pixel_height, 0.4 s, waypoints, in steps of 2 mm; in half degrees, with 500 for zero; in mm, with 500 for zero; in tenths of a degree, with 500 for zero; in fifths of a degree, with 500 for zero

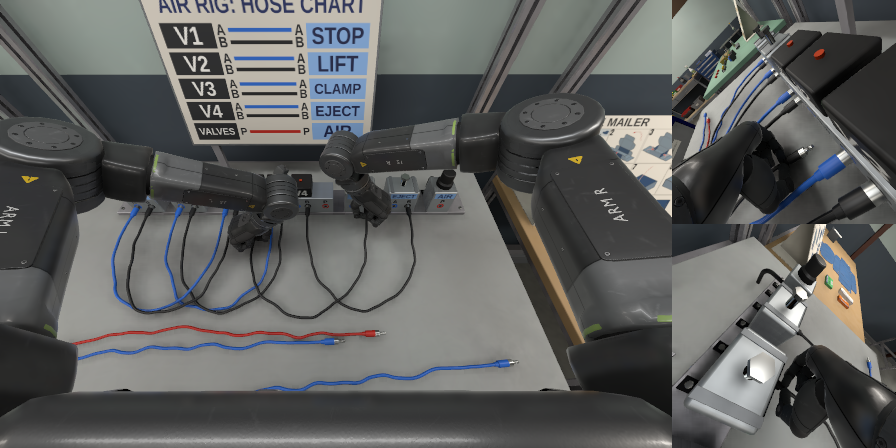R 79 533 389, -18 98 -4, 98 17 -6, 0, tips 15 38 106, 19 53 109, 7 45 63, -10 43 56, -22 41 51. L -211 570 345, 0 100 1, 100 0 -3, 0, tips 18 -38 105, 19 -53 107, 6 -43 71, -10 -40 63, -21 -39 57. Base. Head 0 54. Camera 1425, 0 82 58, 100 0 0

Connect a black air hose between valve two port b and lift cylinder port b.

R365219446500500500501t505522485i506477481m500500500r500500500l500500500 L250234446500500500501t501487493i503513493m500500495r500500496l500500497 E499500
